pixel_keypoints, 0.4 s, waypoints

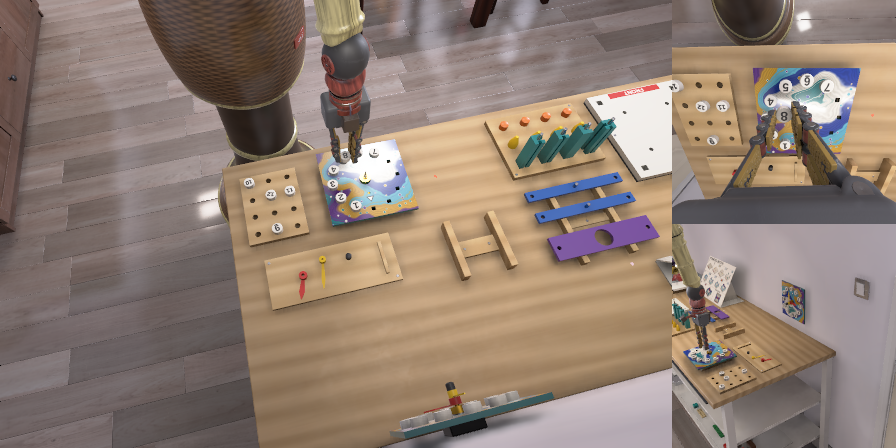R 21 -166 951, 2 45 89, 97 -24 10, 24. Base. Camera 884, -3 -45 -89

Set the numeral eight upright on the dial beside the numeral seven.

R553331529541386527556380525 B500500500
